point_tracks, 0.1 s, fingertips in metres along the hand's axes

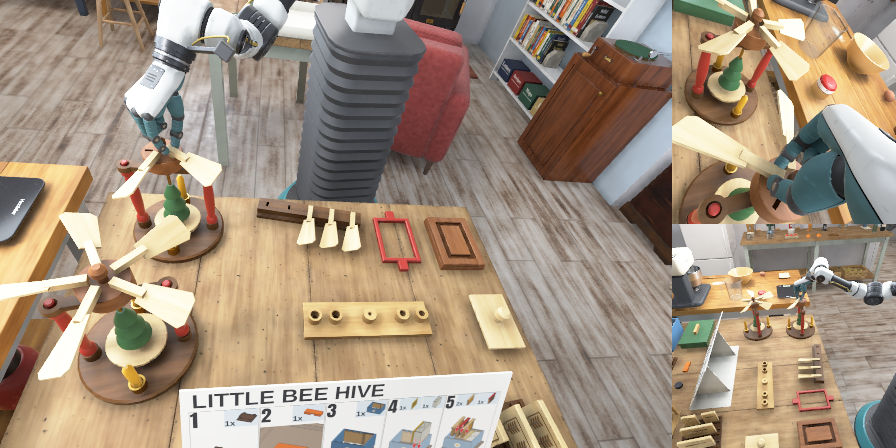R -310 -145 669, -9 70 71, -52 57 -63, 1, tips 15 35 124, 16 56 125, 7 45 62, -10 43 55, -22 42 51. Base. Camera 714, 17 -65 -74
0: (150.2, 81.2, 0.584)
1: (172.2, 142.0, 0.676)
2: (162.9, 147.0, 0.662)
3 thumb: (0.015, 0.035, 0.124)
4 index: (0.016, 0.056, 0.125)
5 middle: (0.007, 0.045, 0.062)
6 ring: (-0.010, 0.043, 0.055)
7 little: (-0.022, 0.042, 0.051)
base: (0.000, 0.000, 0.000)

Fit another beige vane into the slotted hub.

0: (151.7, 86.1, 0.589)
1: (172.9, 145.3, 0.682)
2: (164.1, 150.2, 0.669)
3 thumb: (0.017, 0.051, 0.118)
4 index: (0.018, 0.041, 0.119)
5 middle: (0.007, 0.045, 0.063)
6 ring: (-0.010, 0.043, 0.056)
7 little: (-0.021, 0.041, 0.051)
